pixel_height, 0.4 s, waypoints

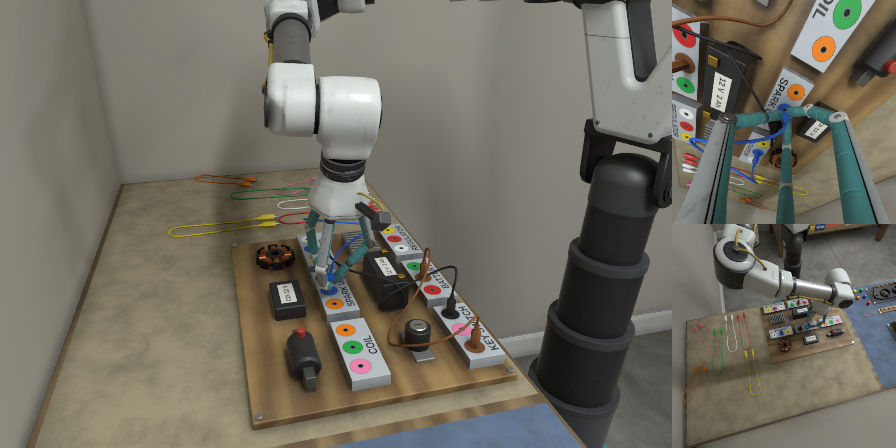R -9 431 679, -9 97 22, -98 -4 -20, 6, tips 0 -7 198, 11 4 199, -4 8 197. Base. Camera 474, 0 44 90, 100 0 0

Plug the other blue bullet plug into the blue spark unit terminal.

R328276044500500500512t500517493i475488489m520483490 B500500500
